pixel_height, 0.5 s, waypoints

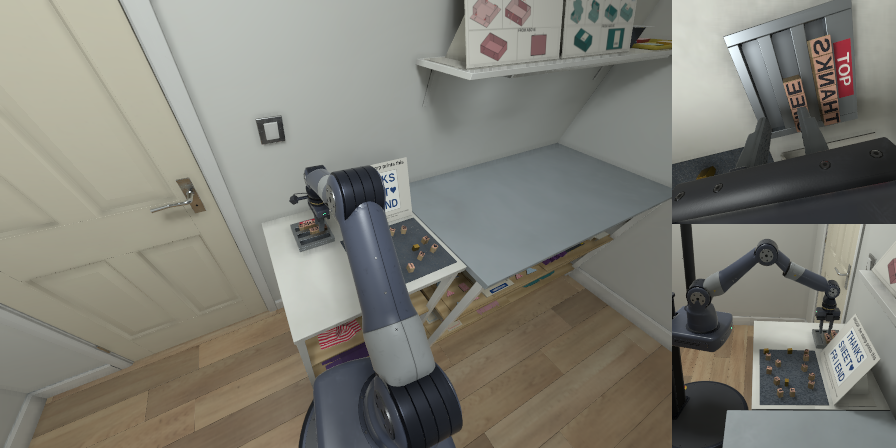R -65 628 628, 0 100 1, -41 -1 91, 34. Base. Camera 702, 0 70 71, 100 0 0

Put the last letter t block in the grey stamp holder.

R365234060500485499500 B500500500
